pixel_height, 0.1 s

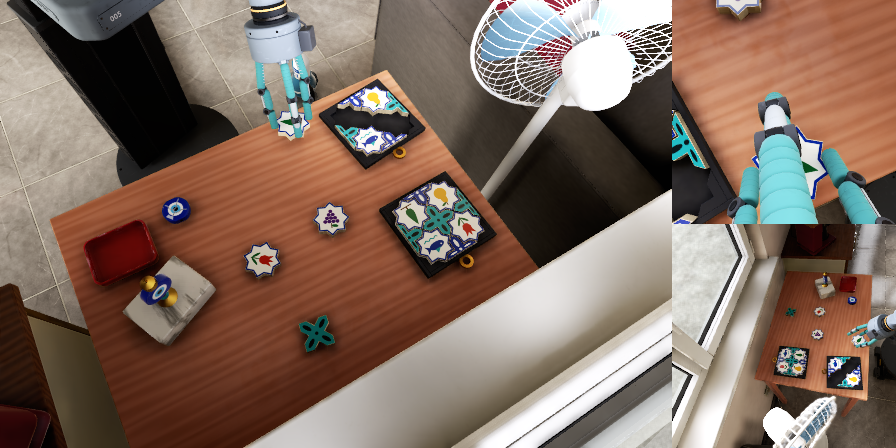R -70 764 548, 15 87 -46, -68 -24 -69, 69. Base. Camera 836, 2 92 39, 100 -2 0

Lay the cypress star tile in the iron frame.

R301118075500469500490 B500500500
